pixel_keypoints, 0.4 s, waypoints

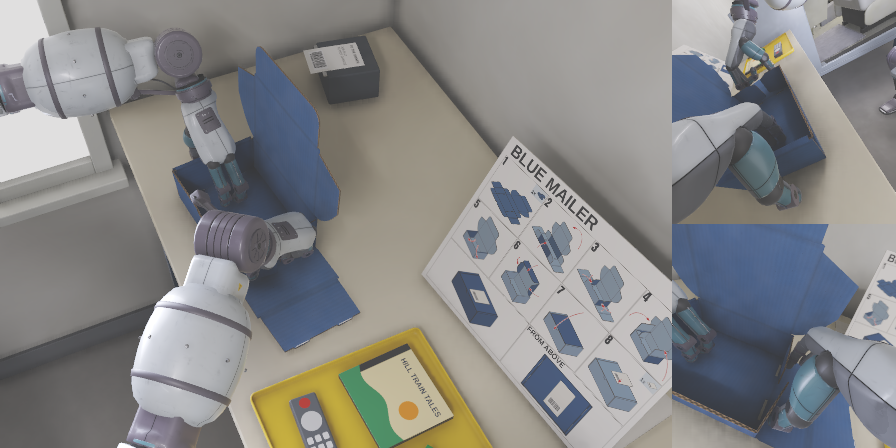R -100 59 1368, -18 44 88, 84 -40 37, 52, tips 19 8 153, 22 107 154, 9 54 93. L -231 -85 1507, -4 58 81, -61 -66 44, 84, tips 21 -6 153, 30 -108 155, 6 -113 154. Base. Camera 1141, 0 -63 -77

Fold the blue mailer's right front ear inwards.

R434461518411528514445505513t504501500i500500500m500500500 L374379507363411507394467508t500499500i500504500m499490501
